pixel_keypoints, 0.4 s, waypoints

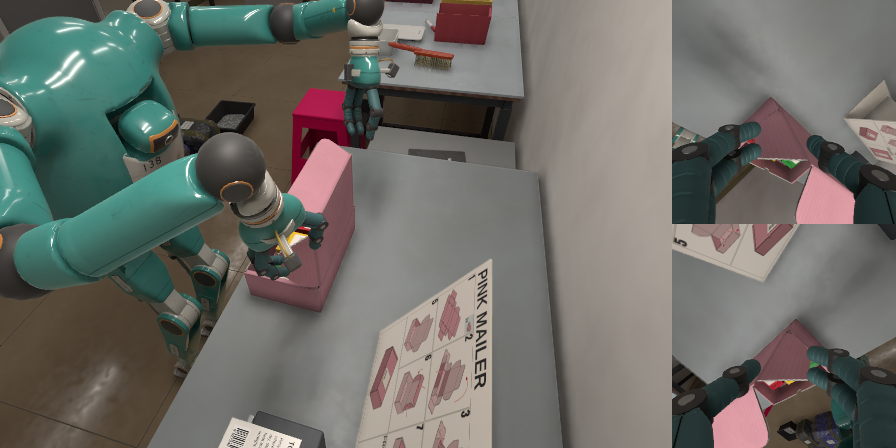R -61 46 635, 21 45 87, -84 54 -7, 44, tips 0 -31 145, 12 30 147, -12 30 147. L 57 -202 879, 1 91 42, 44 37 -82, 43, tips 0 31 146, 12 -30 147, -12 -30 147. Base. Camera 726, -3 -71 -70

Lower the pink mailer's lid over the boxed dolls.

R447494600487527582453559584t500500500i500501500m500499500 L517311504525402500510391507t500500500i500500500m500499500 B500500500
